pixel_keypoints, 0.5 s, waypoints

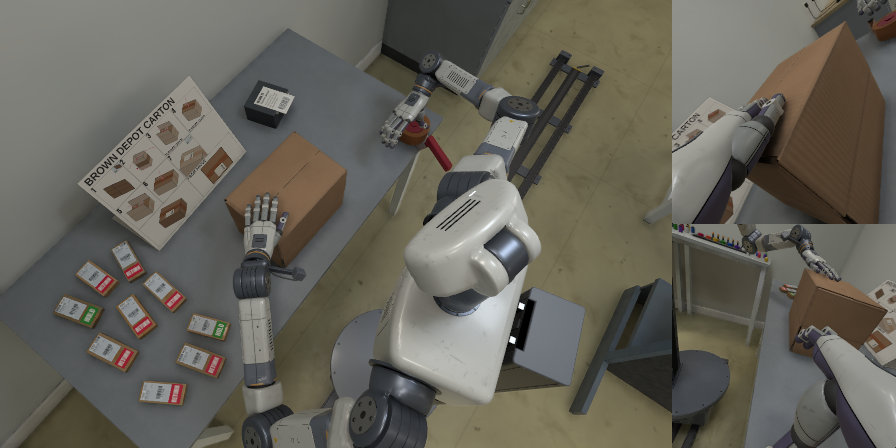R 224 -260 1319, 2 76 65, -74 44 -50, 96, tips 15 -36 106, 21 129 107, 4 130 108, -13 131 104, -30 124 84. L -173 33 1146, -3 4 100, -2 100 -4, 31, tips 55 -104 74, 27 -144 96, 4 -154 100, -18 -148 94, -40 -122 85. Base. Camera 1227, 3 -40 -92

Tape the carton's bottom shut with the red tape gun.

R620342541612379549589391547t500500500i500500499r500500500l500501499 L429515508434529507435510508i498504504m502513513r500502503l500500500 B500500500
